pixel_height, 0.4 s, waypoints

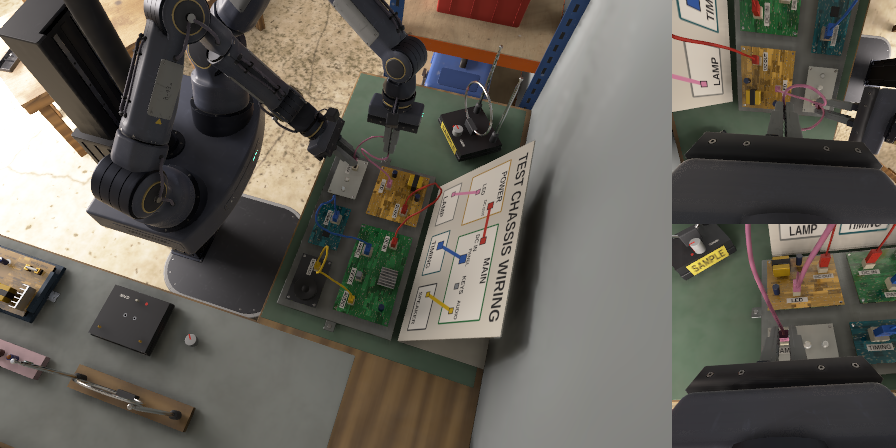R 19 964 664, 70 68 -23, -31 -1 -95, 13. L 101 858 622, -6 98 -20, -95 0 32, 2. Base. Camera 1029, -2 90 44, 100 3 0

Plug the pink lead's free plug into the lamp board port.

R353159058500500500487 L388146166500500500498 B500500500
